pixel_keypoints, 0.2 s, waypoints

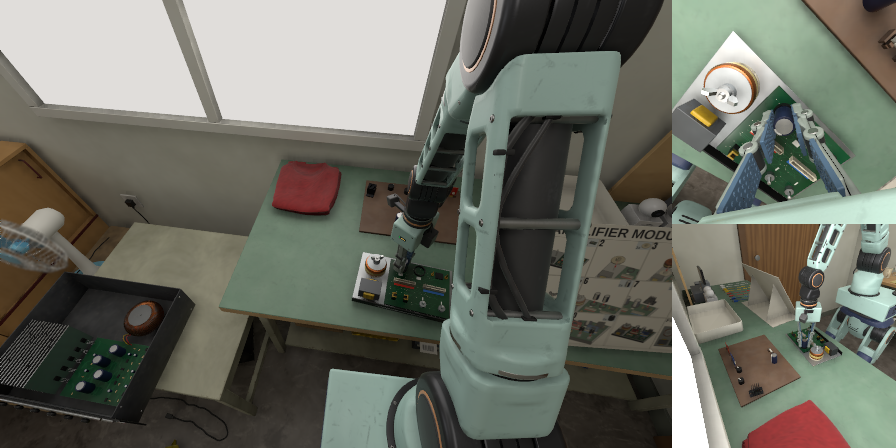R 179 102 759, 1 64 77, 69 -56 45, 23. Base. Camera 696, 0 -63 -78

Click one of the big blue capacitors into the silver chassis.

R574513497562560501569549494 B500500500
